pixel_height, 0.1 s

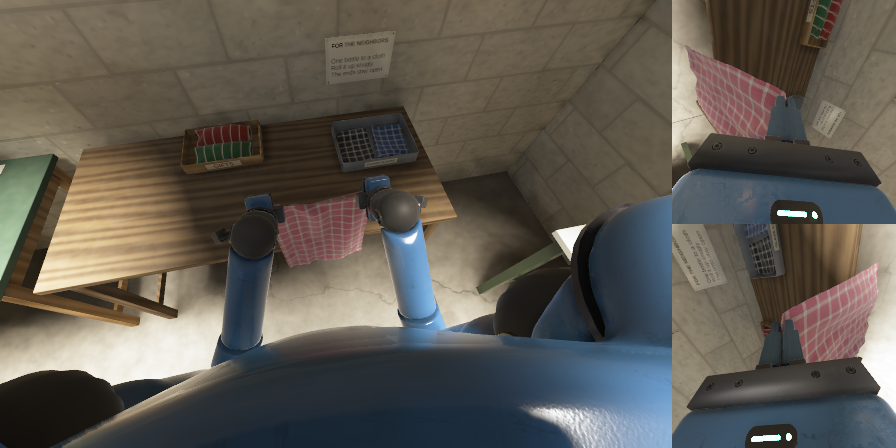R 79 556 403, -14 69 71, 14 72 -68, 6. L -171 557 354, -14 69 71, -14 -72 68, 2. Base. Camera 932, 0 88 48, 100 0 0

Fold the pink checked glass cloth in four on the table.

R365195350499500500498 L269211349498500500501 B500500500
